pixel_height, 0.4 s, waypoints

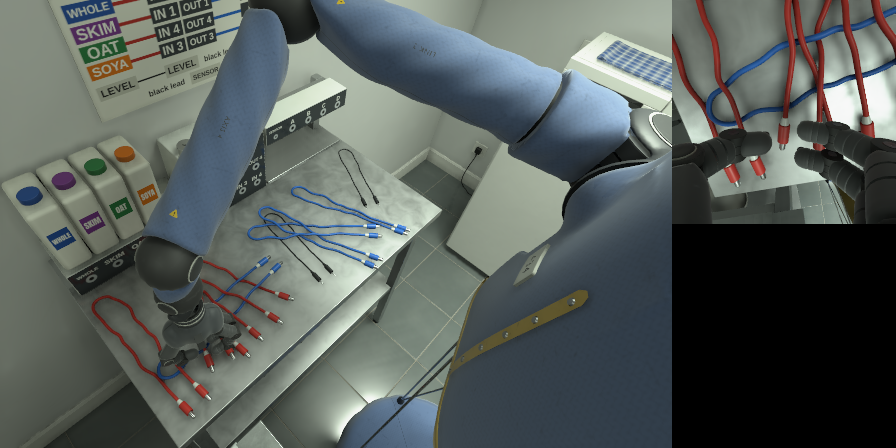R -202 850 316, 0 100 0, 85 0 52, 23, tips 0 -24 158, 15 22 160, -15 22 160. Base. Camera 898, 8 77 63, 100 -10 0

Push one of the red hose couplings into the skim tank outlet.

R205352026506498491500t500500500i500500501m500500500 B500500500
